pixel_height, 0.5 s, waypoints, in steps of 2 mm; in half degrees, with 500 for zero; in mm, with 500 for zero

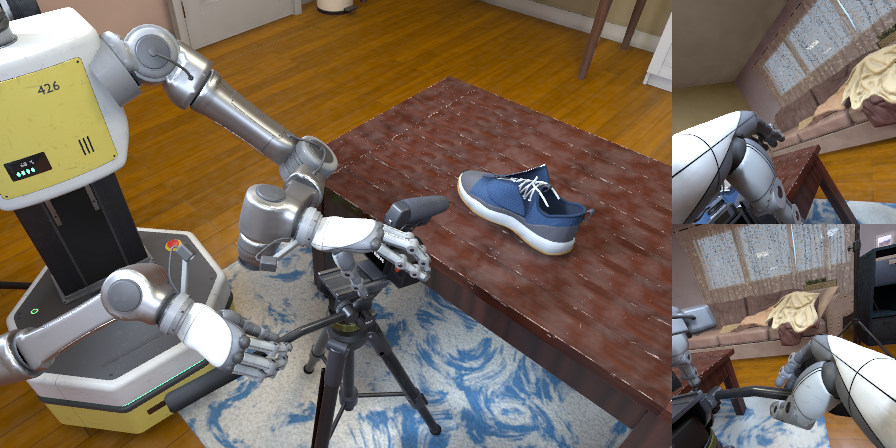R -108 698 472, 70 66 26, 51 -21 -83, 21, tips 15 32 134, 25 68 135, 6 69 135, -11 70 132. L 75 648 555, 58 79 -21, -78 61 13, 104, tips 9 10 133, 25 -112 135, 6 -113 135, -11 -113 131. Camera 1331, -1 68 73, 100 2 0

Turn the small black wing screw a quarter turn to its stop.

R275342318500500500492t501506500i500497500m500495500r500494500 L389282342t500500500i500500500m500500500
